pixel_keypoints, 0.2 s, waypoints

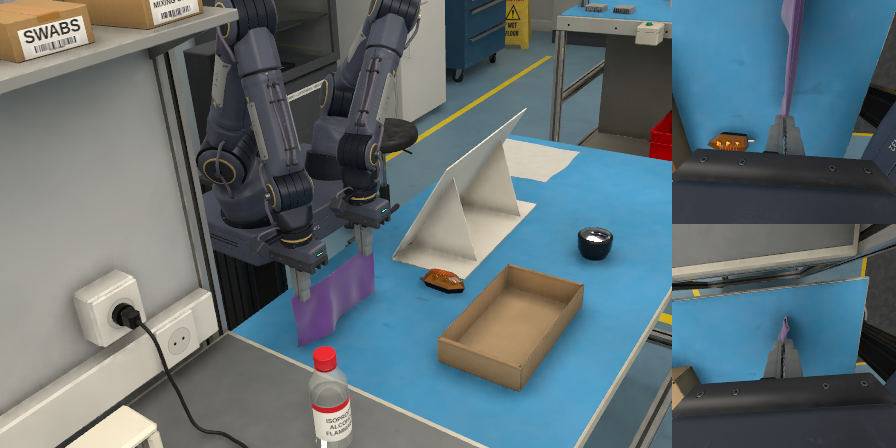R -65 135 1373, 8 88 47, -78 -24 58, 2. L 62 53 1505, 8 88 47, -78 -24 58, 2. Base. Camera 880, -8 -88 -47

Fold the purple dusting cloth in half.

R465530496475611497469607495 L530468497531542496537544498 B500500500
